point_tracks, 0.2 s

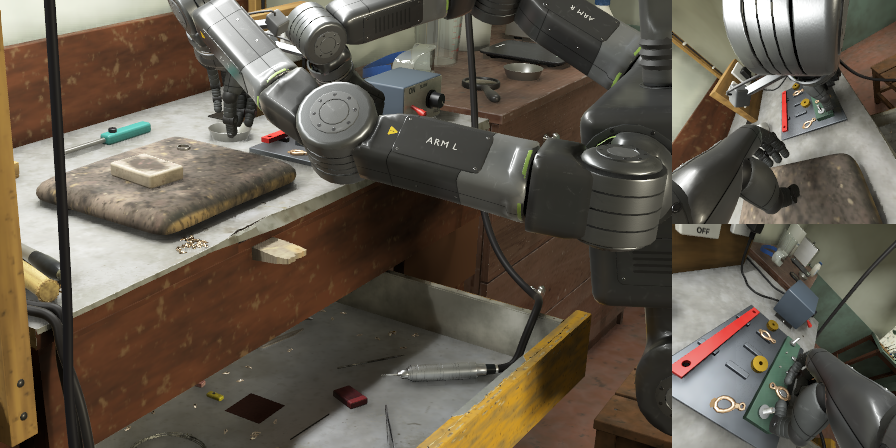R 17 -121 1746, 1 94 34, 54 -29 79, 13, tips 17 27 107, 17 66 108, 7 43 68, -10 42 59, -22 41 53. L -143 -149 1644, -2 93 36, -25 34 -91, 40, tips 15 -20 124, 21 -74 125, 4 -74 125, -12 -75 122, -28 -77 109. Base. Camera 1458, 2 -93 -36
0: (345.6, 69.5, 1.705)
1: (340.5, 147.9, 1.734)
2: (351.7, 142.9, 1.759)
3: (0.017, 0.027, 0.107)
4: (0.017, 0.066, 0.108)
5: (0.007, 0.043, 0.068)
6: (-0.010, 0.042, 0.059)
7: (-0.022, 0.041, 0.053)
10: (236.9, 40.7, 1.601)
11: (231.1, 127.2, 1.617)
12: (244.4, 116.5, 1.671)
13: (0.015, -0.020, 0.124)
14: (0.021, -0.074, 0.125)
15: (0.004, -0.074, 0.125)
16: (-0.012, -0.075, 0.122)
17: (-0.028, -0.077, 0.109)
base: (0.000, 0.000, 0.000)

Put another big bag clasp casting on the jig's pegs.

0: (345.6, 69.5, 1.705)
1: (340.5, 147.9, 1.734)
2: (351.8, 142.9, 1.759)
4: (0.017, 0.067, 0.108)
5: (0.007, 0.044, 0.073)
6: (-0.010, 0.040, 0.064)
7: (-0.021, 0.040, 0.057)
10: (237.0, 40.6, 1.601)
11: (231.1, 127.1, 1.617)
12: (244.5, 116.4, 1.671)
13: (0.015, -0.019, 0.124)
15: (0.004, -0.075, 0.125)
